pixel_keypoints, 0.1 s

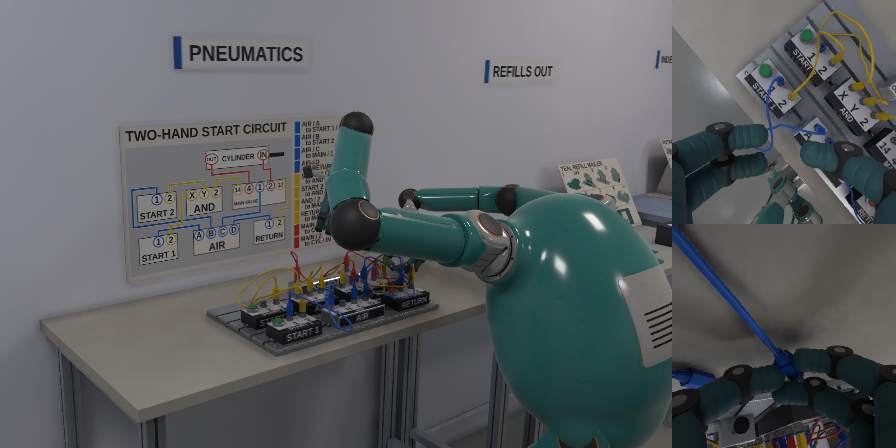R 187 138 2083, -15 89 -43, 89 -6 -45, 0, tips 0 -8 129, 12 14 131, -12 -1 128. L -27 16 1578, -30 92 24, 6 -23 97, 22, tips 0 20 129, 12 -19 131, -12 -19 131. Base. Camera 1489, 2 -97 -24

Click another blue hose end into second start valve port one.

R568502497561558497567558497t500508495i500486494m500499498 L503433500487507498486512502t500500501i500500500m500500500 B500500500
